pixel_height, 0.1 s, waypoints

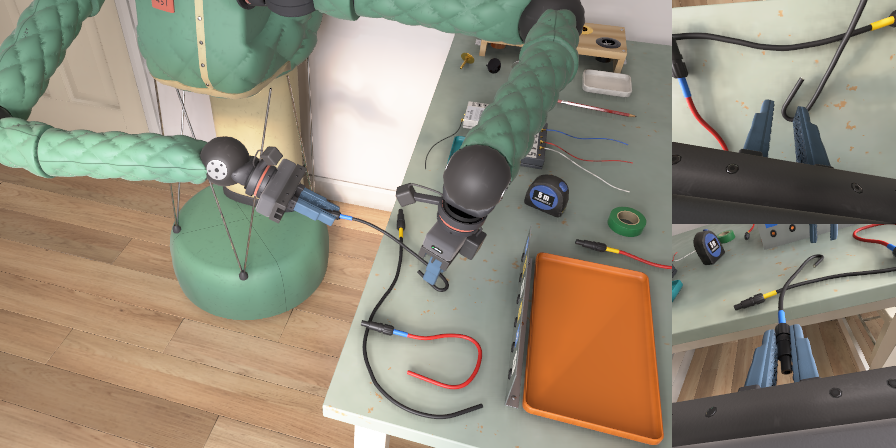R -16 721 791, 89 36 -27, -29 1 -96, 14. L 155 711 647, -15 98 10, 57 0 82, 22. Camera 761, 0 69 73, 100 1 0

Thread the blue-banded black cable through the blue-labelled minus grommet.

R329212041499499501486 L438273045500501501500
